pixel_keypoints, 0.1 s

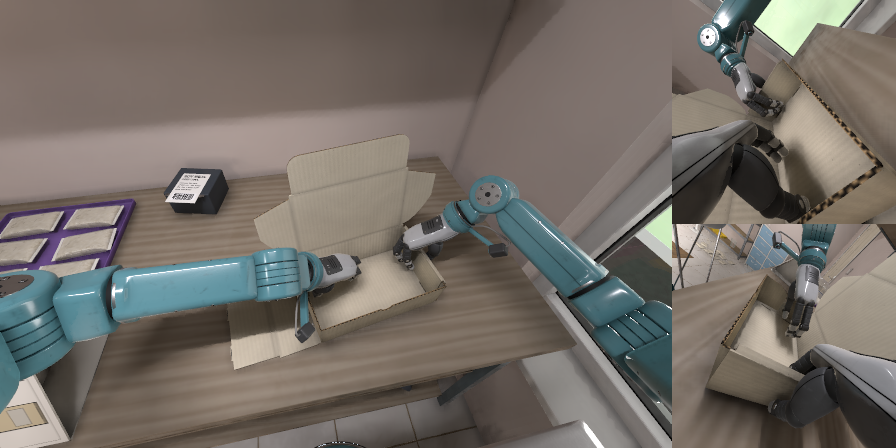R 176 89 635, 0 67 74, -100 -3 3, 7, tips 15 34 124, 22 52 125, 4 60 125. L -3 126 596, -8 45 89, -85 43 -30, 60, tips 15 -9 124, 21 -84 125, 4 -85 125. Base. Head -11 48. Camera 557, 0 -67 -74

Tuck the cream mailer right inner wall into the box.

R589504500580557500572556499t502511497i499492497m500497499 L500557534477597529511568530t500500500i500500500m500500500 B500500500 E500500
